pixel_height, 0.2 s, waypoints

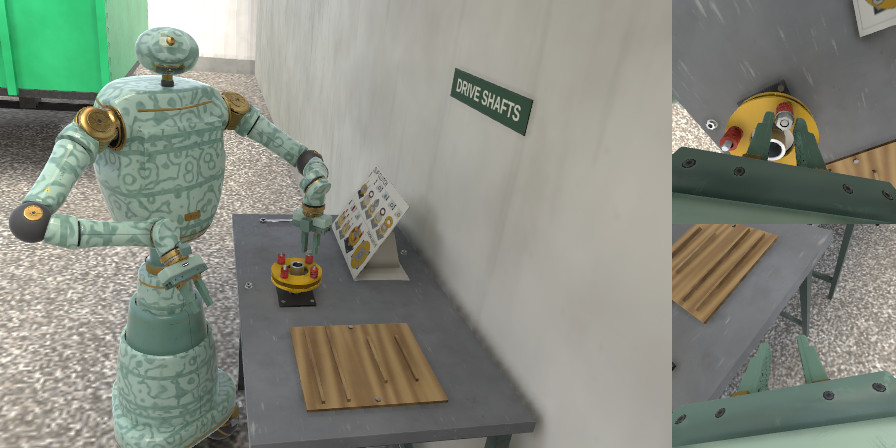R -265 779 1192, 58 71 -40, -57 0 -82, 33. L -8 758 1510, 0 100 0, 88 0 -47, 25. Base. Camera 890, 4 40 91, 100 -10 0

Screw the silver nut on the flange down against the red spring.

R201304111 L309249132500444500500 B500500500
